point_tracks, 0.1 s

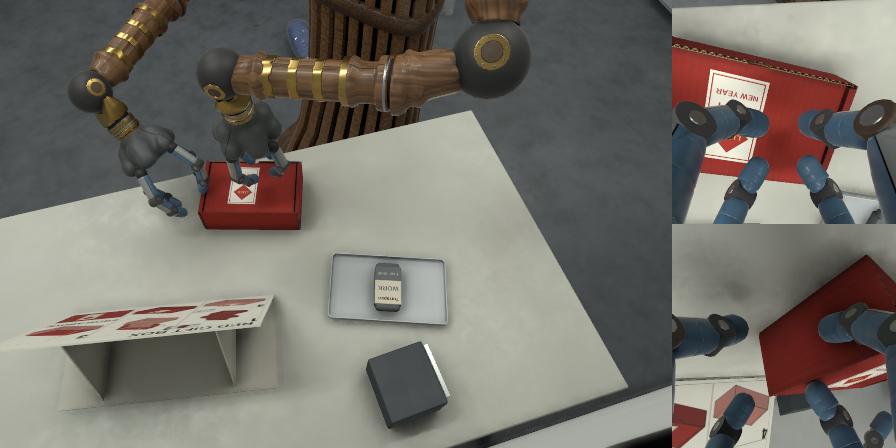R -325 -65 1094, 56 69 47, 80 -30 -51, 67, tips 0 -53 179, 52 -1 179, 6 34 174, -52 0 179. L -159 -128 1050, 9 41 91, 52 -80 31, 44, tips 0 30 179, 30 0 179, -1 -34 181, -30 0 179. Base. Camera 992, 0 -49 -87
0: (149.9, 153.3, 1.038)
1: (177.1, 200.1, 1.116)
2: (202.3, 187.1, 1.072)
3: (0.000, -0.053, 0.179)
4: (0.052, -0.001, 0.179)
5: (0.006, 0.034, 0.174)
6: (-0.052, 0.000, 0.179)
10: (246.5, 130.7, 0.940)
11: (269.2, 151.8, 1.059)
12: (252.5, 174.6, 1.040)
13: (0.000, 0.030, 0.179)
14: (0.030, 0.000, 0.179)
15: (-0.001, -0.034, 0.181)
16: (-0.030, 0.000, 0.179)
base: (0.000, 0.000, 0.000)

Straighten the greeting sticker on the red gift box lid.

0: (139.0, 141.6, 1.012)
1: (167.8, 190.1, 1.089)
2: (191.8, 177.5, 1.048)
3: (0.000, -0.052, 0.179)
4: (0.053, 0.000, 0.179)
5: (0.008, 0.028, 0.172)
10: (254.5, 103.0, 0.928)
11: (277.3, 131.8, 1.044)
12: (261.2, 152.6, 1.022)
15: (0.000, -0.031, 0.180)
